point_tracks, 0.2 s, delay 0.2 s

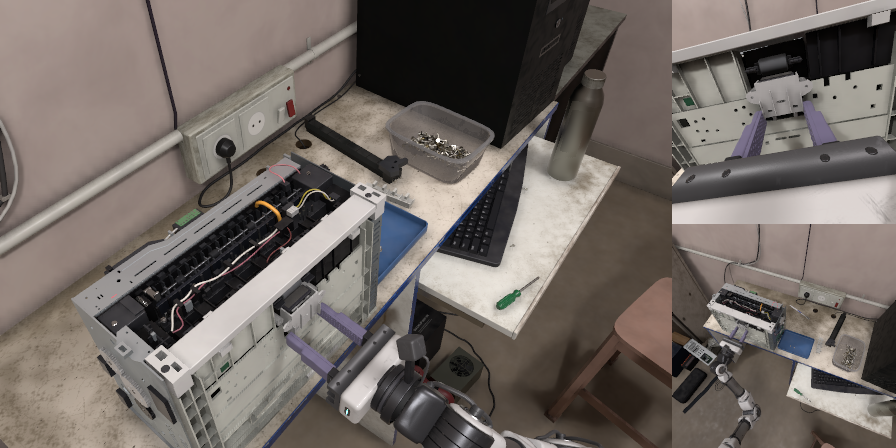R -32 135 731, -77 -51 40, 64 -56 53, 49. Camera 1521, -1 -71 -70
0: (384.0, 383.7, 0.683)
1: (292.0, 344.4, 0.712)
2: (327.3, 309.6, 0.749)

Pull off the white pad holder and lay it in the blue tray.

0: (414.4, 405.5, 0.662)
1: (320.9, 361.4, 0.694)
2: (351.0, 329.8, 0.725)
